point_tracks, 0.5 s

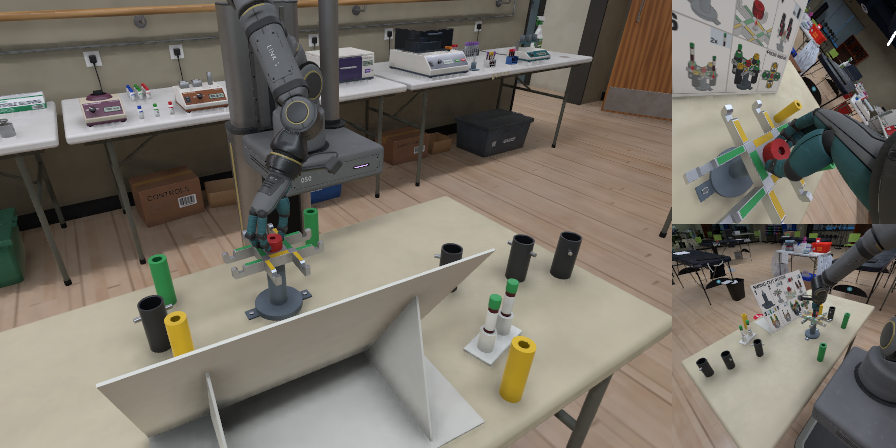R -111 29 756, 2 87 49, -62 39 -68, 23, tips 13 21 104, 18 57 106, 4 56 105. Base. Camera 542, -1 -87 -49
0: (265.1, 175.9, 0.697)
1: (280.2, 234.4, 0.770)
2: (262.7, 244.7, 0.741)
3: (0.013, 0.021, 0.104)
4: (0.018, 0.057, 0.106)
5: (0.004, 0.056, 0.105)
base: (0.000, 0.000, 0.000)

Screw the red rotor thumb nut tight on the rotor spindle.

0: (265.9, 175.7, 0.696)
1: (279.2, 237.1, 0.761)
2: (265.1, 241.7, 0.748)
3: (0.016, 0.050, 0.093)
4: (0.017, 0.036, 0.098)
5: (0.004, 0.048, 0.102)
